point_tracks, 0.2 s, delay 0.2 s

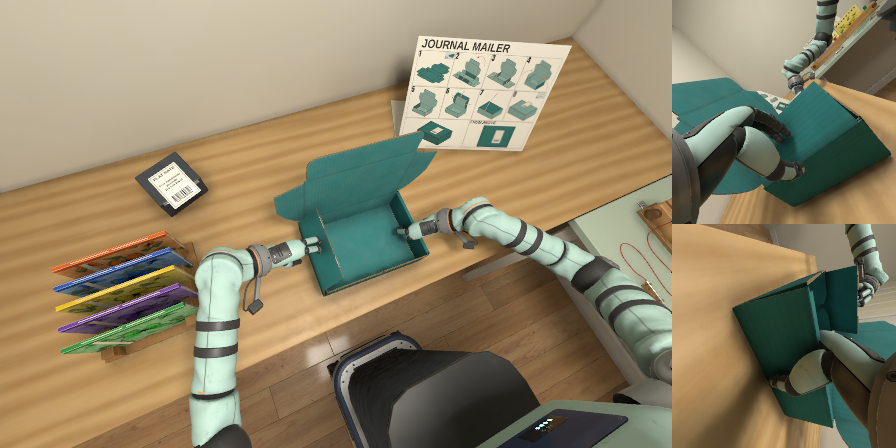R 188 15 827, -29 -7 95, -91 32 -26, 3, tips 12 28 104, 18 44 105, 5 45 105. L -64 70 677, 32 16 94, -81 55 18, 40, tips 13 -13 104, 19 -65 106, 3 -65 105. Base. Camera 774, 9 -37 -93
0: (428.9, 232.5, 0.713)
1: (406.8, 226.9, 0.830)
2: (399.6, 229.6, 0.824)
3: (0.012, 0.028, 0.104)
4: (0.018, 0.044, 0.105)
5: (0.005, 0.045, 0.105)
10: (280.8, 250.2, 0.565)
11: (296.1, 261.1, 0.683)
12: (317.1, 247.0, 0.672)
13: (0.013, -0.013, 0.104)
14: (0.019, -0.065, 0.106)
15: (0.003, -0.065, 0.105)
base: (0.000, 0.000, 0.000)

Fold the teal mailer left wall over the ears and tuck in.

0: (428.0, 234.0, 0.721)
1: (405.5, 227.9, 0.838)
2: (399.4, 230.2, 0.833)
3: (0.016, 0.057, 0.090)
4: (0.016, 0.026, 0.096)
5: (0.004, 0.036, 0.100)
10: (296.6, 248.8, 0.615)
11: (305.8, 258.6, 0.734)
12: (327.6, 248.7, 0.723)
13: (0.013, -0.012, 0.105)
14: (0.017, -0.069, 0.105)
15: (0.004, -0.065, 0.105)
